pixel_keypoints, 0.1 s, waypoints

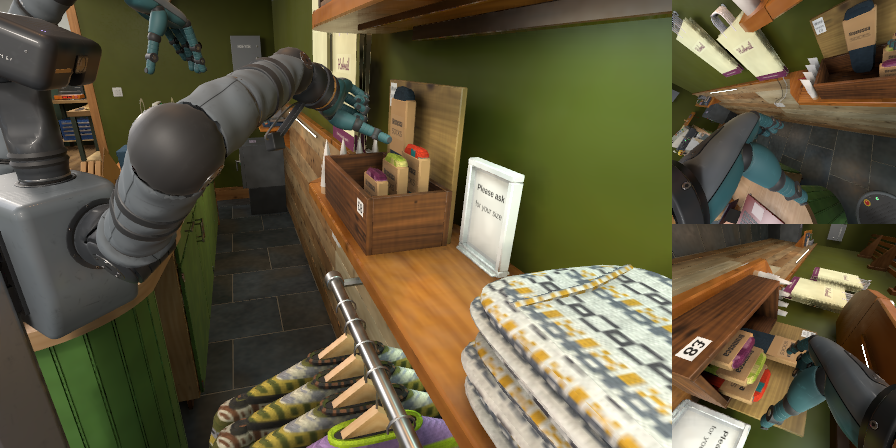R 69 -167 724, 85 37 38, -24 -38 89, 72, tips 15 -12 123, 15 105 124, 6 44 74, -10 41 66, -21 39 59. L -309 -305 769, 1 92 38, -52 33 -79, 96, tips 15 12 123, 21 -106 124, 4 -106 125, -13 -107 122, -28 -104 102. Camera 348, -1 -92 -38

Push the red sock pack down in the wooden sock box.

R465311482531366485517354481t500501500i500500500m500500500r500500499l499501500 L330160501316266501366264501
